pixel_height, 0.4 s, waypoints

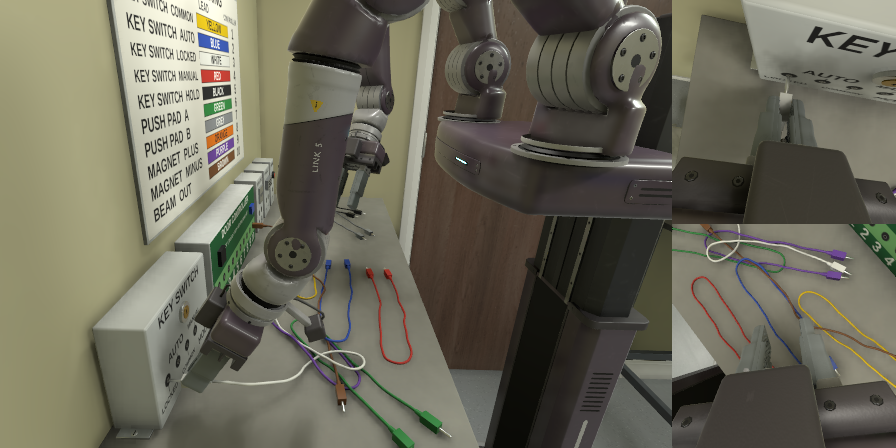R 24 229 722, -27 82 -51, -87 2 49, 31. L -158 357 384, -55 83 0, -1 -1 100, 11. Base. Camera 419, 1 36 93, 100 -4 0

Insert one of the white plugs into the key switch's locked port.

R343200190 L191372063500500500489 B500500500
